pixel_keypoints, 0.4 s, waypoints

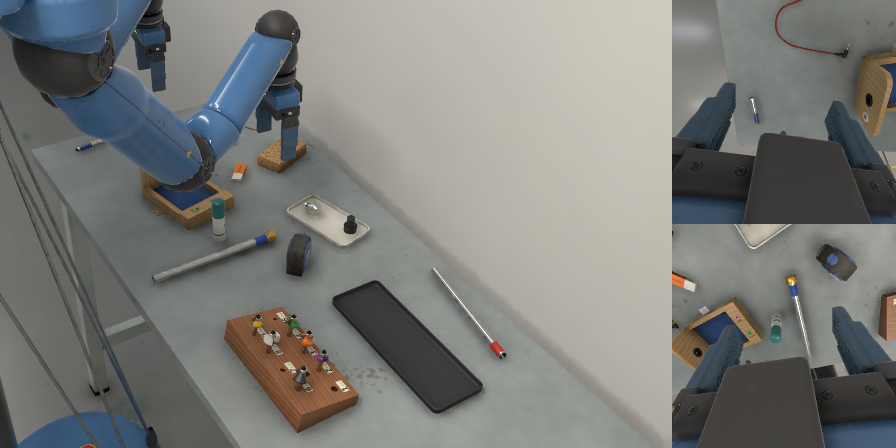R -114 -161 1675, -6 78 62, 48 57 -67, 94. L -409 -331 1947, -6 78 62, 46 57 -68, 94. Base. Camera 1945, 6 -79 -61

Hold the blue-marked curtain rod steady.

R419334502411400492428428510 L331211490337298497341273487 B500500500
